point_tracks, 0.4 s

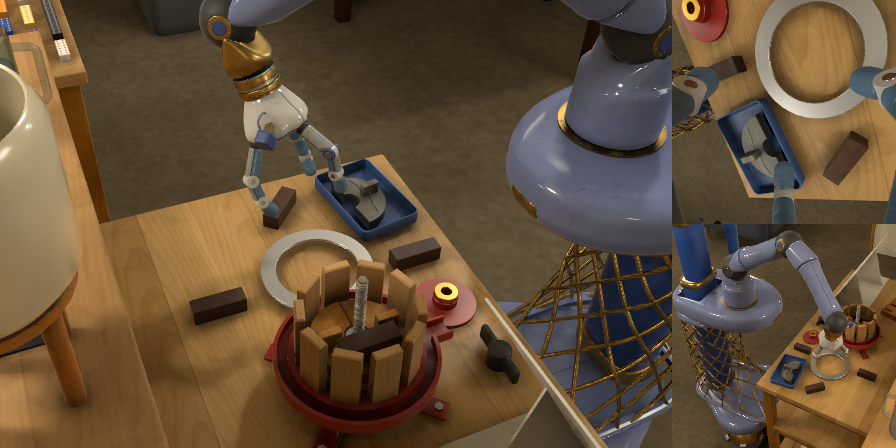R -41 -54 1097, 37 81 45, -79 2 62, 100, tips 0 -58 147, 50 29 146, -50 29 146. Base. Camera 843, 3 -74 -68
0: (270.4, 109.4, 1.043)
1: (339.2, 182.4, 1.060)
2: (273.8, 186.7, 1.134)
3: (0.000, -0.058, 0.147)
4: (0.050, 0.029, 0.146)
5: (-0.050, 0.029, 0.146)
base: (0.000, 0.000, 0.000)

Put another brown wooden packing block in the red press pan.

0: (252.9, 99.4, 1.124)
1: (322.0, 161.2, 1.152)
2: (257.3, 171.9, 1.216)
4: (0.051, 0.029, 0.146)
5: (-0.051, 0.029, 0.146)
